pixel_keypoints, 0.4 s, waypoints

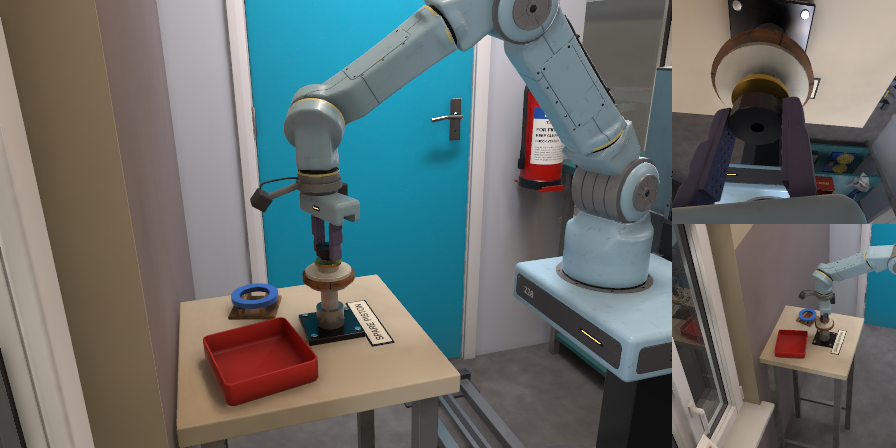R -23 32 853, 3 95 32, -56 -25 79, 34. Camera 442, -4 -95 -32

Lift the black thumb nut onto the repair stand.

R476421484493534510465535461
